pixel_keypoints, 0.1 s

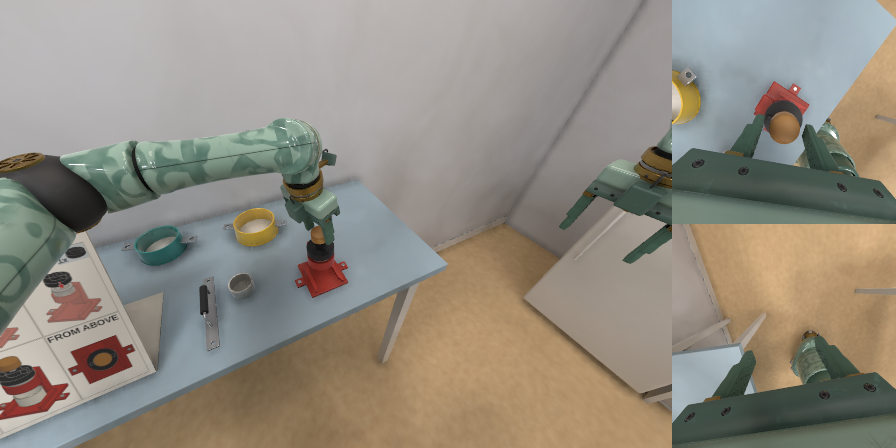R 459 24 405, -1 75 67, 50 58 -64, 82. L -37 16 511, 13 64 75, 72 46 -52, 54. Base. Head 4 41. Camera 508, 0 -75 -66

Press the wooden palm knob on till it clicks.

R824429500 L475434497494516485471492486 B500500500
